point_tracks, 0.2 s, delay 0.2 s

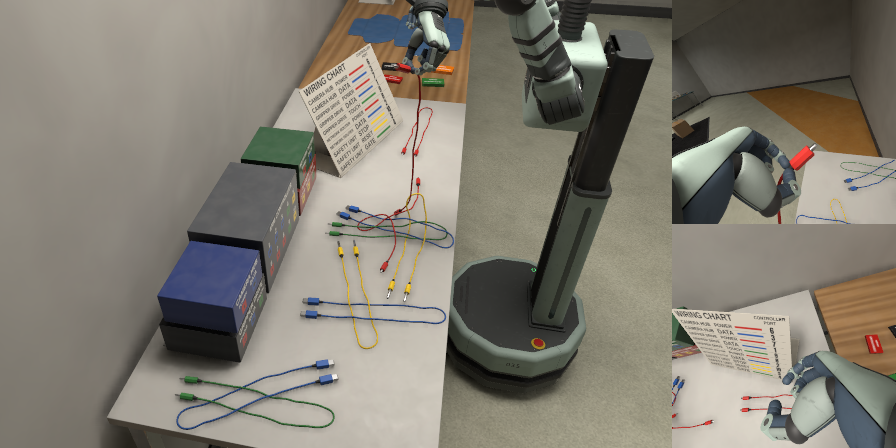R 267 -653 1876, -7 95 -30, -55 21 81, 14, tips 14 20 91, 14 58 92, 5 37 62, -8 34 56. L 143 -282 1072, -45 82 35, -50 -55 67, 0, tips 14 -30 91, 16 -43 92, 5 -37 53, -8 -36 47. Base. Camera 1867, -1 -76 -65
0: (417.2, -5.2, 1.912)
1: (419.5, 22.5, 1.862)
2: (412.6, 27.6, 1.890)
3: (0.014, 0.020, 0.091)
4: (0.014, 0.058, 0.092)
5: (0.005, 0.037, 0.062)
6: (-0.008, 0.034, 0.056)
10: (443.5, 12.6, 1.031)
11: (407.6, 71.2, 1.079)
12: (413.8, 75.2, 1.066)
13: (0.014, -0.030, 0.091)
14: (0.016, -0.043, 0.092)
15: (0.005, -0.037, 0.053)
16: (-0.008, -0.036, 0.047)
base: (0.000, 0.000, 0.000)

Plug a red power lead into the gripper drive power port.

3: (0.014, 0.021, 0.091)
5: (0.006, 0.036, 0.063)
10: (446.6, -0.5, 1.009)
11: (409.7, 59.9, 1.057)
12: (416.3, 63.9, 1.043)
13: (0.016, -0.039, 0.087)
14: (0.017, -0.036, 0.087)
16: (-0.008, -0.036, 0.048)
